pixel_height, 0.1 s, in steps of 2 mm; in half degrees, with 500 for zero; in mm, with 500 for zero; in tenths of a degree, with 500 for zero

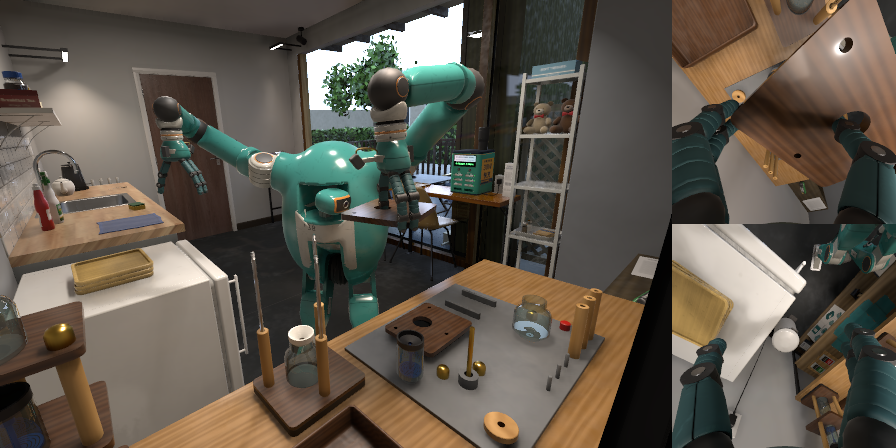R -488 158 998, -1 100 0, 98 1 -21, 126, tips 0 -75 146, 12 74 147, -12 74 147. L 110 171 626, 6 100 0, -23 1 97, 99, tips 0 59 146, 12 -57 147, -12 -58 147. Base. Camera 1315, -1 28 96, 100 5 0

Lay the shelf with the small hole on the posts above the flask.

R180188579 L394214572500500500485t500473500i500522501m500522501 B513486436
